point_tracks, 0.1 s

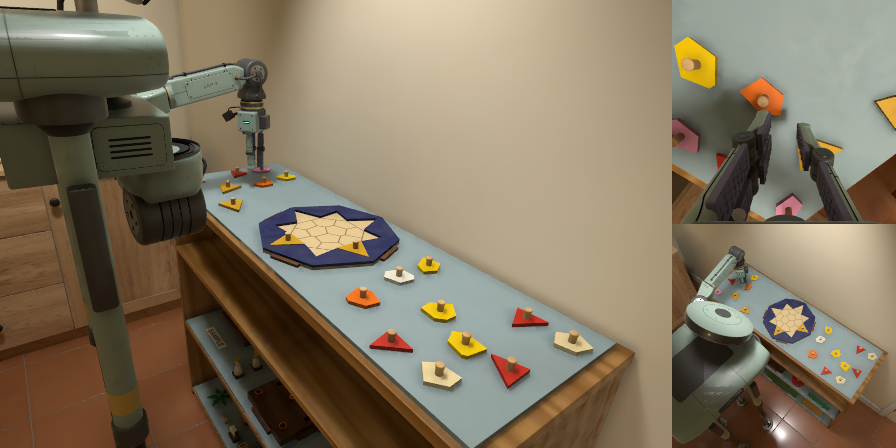R -237 -179 1285, -4 92 40, -22 38 -90, 26. Base. Camera 457, 5 -91 -41
0: (251.4, 118.9, 1.237)
1: (255.7, 159.0, 1.305)
2: (249.6, 163.0, 1.264)
base: (0.000, 0.000, 0.000)

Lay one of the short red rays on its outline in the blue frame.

0: (242.6, 115.4, 1.281)
1: (247.1, 154.2, 1.350)
2: (241.0, 158.0, 1.309)
